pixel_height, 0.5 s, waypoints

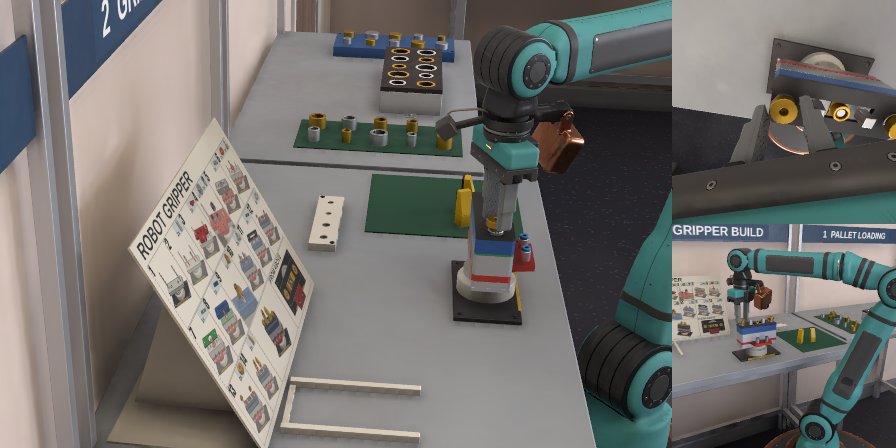R 246 639 1368, 0 100 0, -33 0 95, 33. Camera 798, 1 43 90, 100 -3 0

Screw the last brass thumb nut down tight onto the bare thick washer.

R496215159500523500467
